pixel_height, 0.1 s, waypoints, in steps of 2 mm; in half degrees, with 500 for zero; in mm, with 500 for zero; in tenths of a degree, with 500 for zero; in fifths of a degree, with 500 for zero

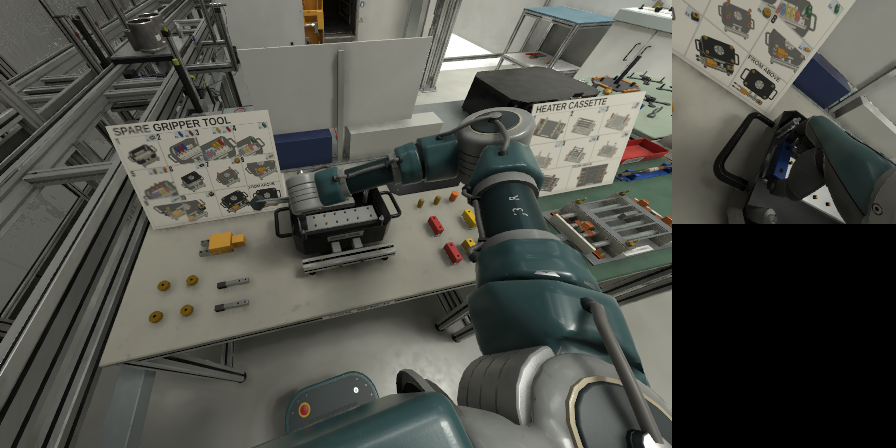R -97 509 419, -1 100 0, -19 0 98, 34, tips 15 12 124, 15 78 125, 6 45 63, -10 43 56, -22 41 51. Base. Head -17 52. Camera 1422, 0 79 61, 100 0 0

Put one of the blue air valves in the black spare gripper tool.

R302218454500500500485t503534492i503468491m500500500r500500500l501499501 B500500500
